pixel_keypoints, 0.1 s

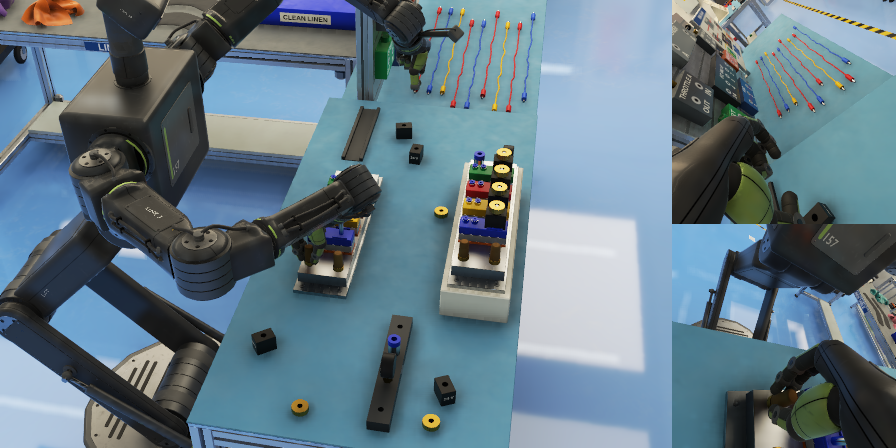R -49 57 1655, 3 77 64, -74 -41 53, 9, tips 15 36 124, 24 58 125, 6 61 125, -10 43 56, -22 42 51. L 183 -315 1995, 4 77 64, -23 63 -74, 24, tips 17 -20 106, 16 -74 107, 7 -44 74, -10 -40 66, -21 -39 60. Base. Camera 1122, -3 -79 -62

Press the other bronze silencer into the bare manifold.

R470472502476552504469544501t501513496i499494498m500493497r500500500l501500500 L582213500t500500500i500500500m500500499r500500500l500500499 B500500500
